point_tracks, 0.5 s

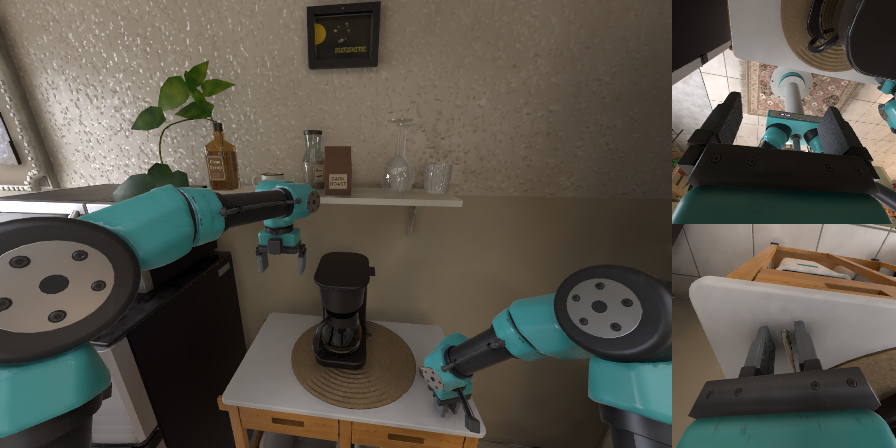R 310 514 633, 0 95 31, -98 6 -18, 28. L -143 114 601, 0 95 31, 99 3 -10, 94. Camera 1546, 0 -95 -31
0: (451.5, 373.3, 0.596)
1: (452.1, 403.3, 0.637)
2: (437.1, 406.7, 0.628)
10: (278.3, 222.9, 0.564)
11: (302.7, 266.6, 0.595)
12: (261.4, 264.4, 0.607)

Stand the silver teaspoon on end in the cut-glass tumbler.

0: (451.8, 373.3, 0.596)
1: (448.2, 404.3, 0.634)
2: (441.9, 405.8, 0.631)
10: (278.3, 222.9, 0.564)
11: (302.7, 266.6, 0.595)
12: (261.5, 264.4, 0.607)
